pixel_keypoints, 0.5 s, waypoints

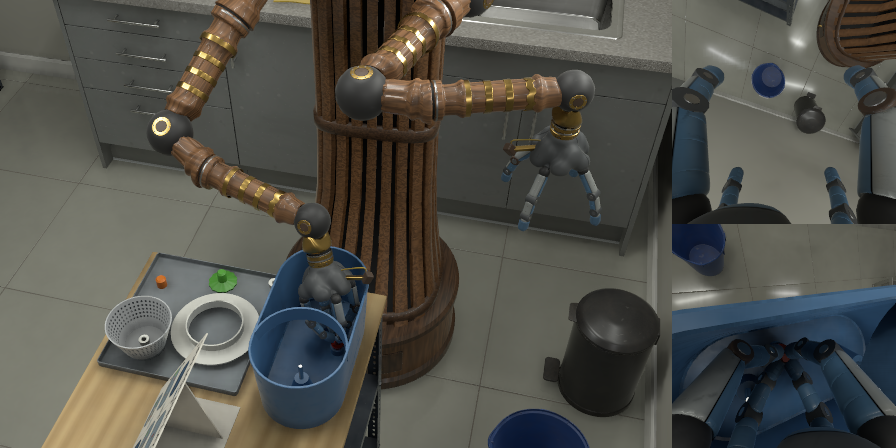R 2 255 1956, 19 93 32, -92 28 -26, 8, tips 0 -14 178, 16 0 178, 0 14 178, -13 0 178. L 471 -61 1850, 1 71 70, -77 -44 46, 195, tips 0 110 179, 110 0 179, 0 -110 179, -110 0 179. Base. Camera 1638, -3 -70 -71

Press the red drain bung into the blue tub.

R490599507503666506496670507t500523485i468500477m502467476r531500477 L720395500669427500755489500 B500500500
